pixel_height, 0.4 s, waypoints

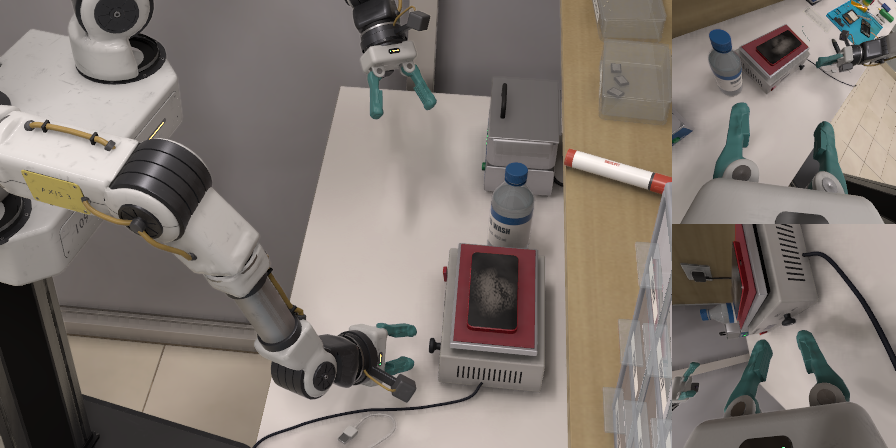R 77 1132 1013, 66 47 58, -8 82 -56, 29. L 87 972 1345, 26 60 -75, -91 -11 -41, 72. Camera 1198, -1 67 74, 100 1 0

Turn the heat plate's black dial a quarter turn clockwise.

R390347082500499500500 L402104226
